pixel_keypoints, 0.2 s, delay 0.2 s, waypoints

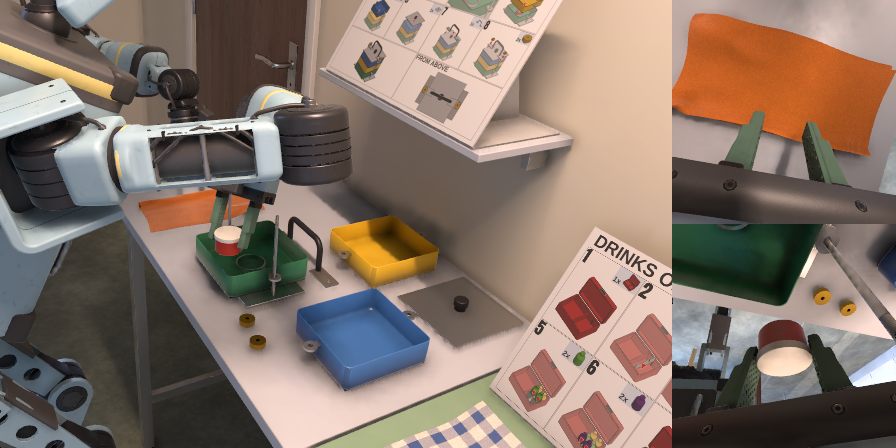R -185 23 1138, -27 96 5, 90 27 -35, 49. L -324 -107 1504, 12 98 18, -83 20 -53, 40. Base. Camera 711, 9 -87 -48

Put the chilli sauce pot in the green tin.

R425416580393500580422515582 L349349500 B500500500
